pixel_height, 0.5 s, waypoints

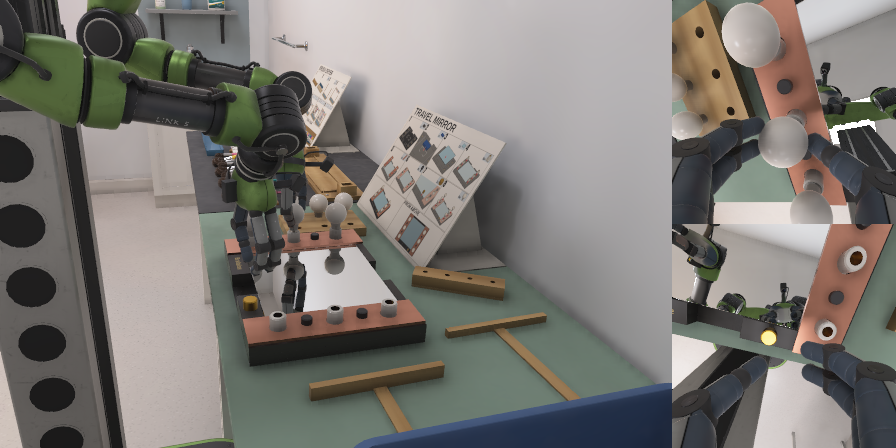R -115 373 784, 0 100 0, 58 0 -81, 31, tips 0 -24 145, 12 23 146, -12 23 146. L -75 401 1069, 5 96 27, -14 28 -95, 37, tips 0 28 145, 12 -26 147, -12 -27 147. Base. Camera 505, 1 37 93, 100 -3 0

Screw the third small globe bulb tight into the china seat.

R254258132500500500499t500500500i500501500m500500500 L292211103501641501485t500489497i500510497m500511497 B500500500
